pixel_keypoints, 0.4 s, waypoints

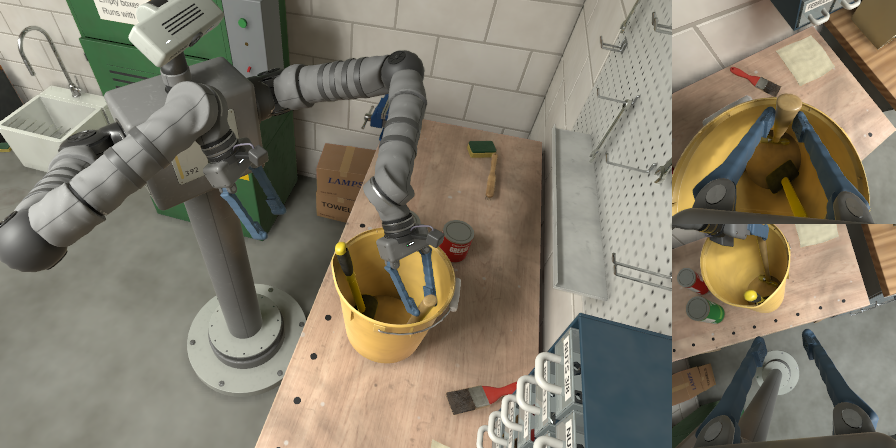R -135 -8 877, 39 74 56, -42 68 -61, 58. L 177 165 916, 30 92 25, -86 37 -35, 28. Camera 1045, 1 -66 -75

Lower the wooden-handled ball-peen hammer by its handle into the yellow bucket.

R401420500441473500421512500 L569540500576623500592611496
